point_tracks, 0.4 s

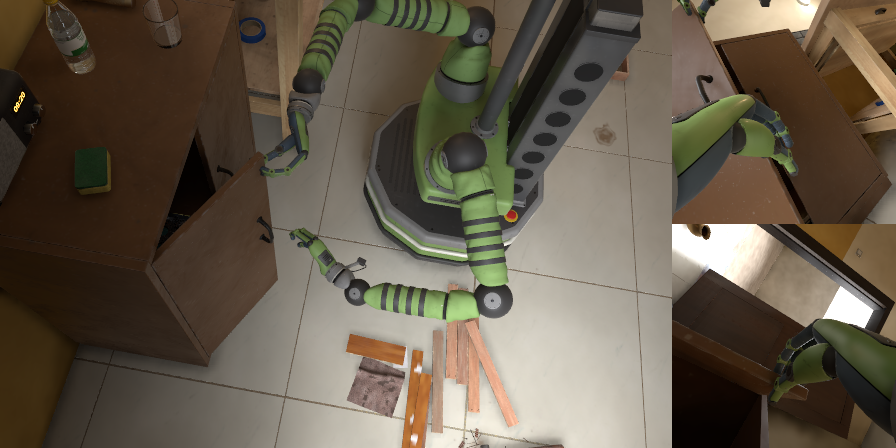R -171 -134 1374, -77 58 -28, 64 70 -30, 22, tips 15 15 147, 23 51 144, 6 51 144. L -113 52 1787, -64 -25 73, 39 71 59, 24, tips 15 -21 147, 23 -60 144, 6 -60 144. Camera 2010, 5 -44 -90
0: (302.0, 138.2, 1.408)
1: (256.4, 159.7, 1.380)
2: (267.2, 171.7, 1.367)
3: (0.015, 0.015, 0.147)
4: (0.023, 0.051, 0.144)
5: (0.006, 0.051, 0.144)
10: (322.5, 251.4, 1.700)
11: (300.9, 244.9, 1.800)
12: (294.8, 235.0, 1.774)
13: (0.015, -0.021, 0.147)
14: (0.023, -0.060, 0.144)
15: (0.006, -0.060, 0.144)

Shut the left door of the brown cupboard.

0: (285.2, 129.2, 1.418)
1: (239.3, 150.1, 1.391)
2: (250.5, 162.7, 1.377)
3: (0.014, 0.013, 0.147)
4: (0.023, 0.053, 0.144)
5: (0.006, 0.053, 0.144)
10: (322.5, 251.5, 1.700)
11: (300.9, 245.0, 1.800)
12: (294.8, 235.0, 1.774)
13: (0.015, -0.022, 0.147)
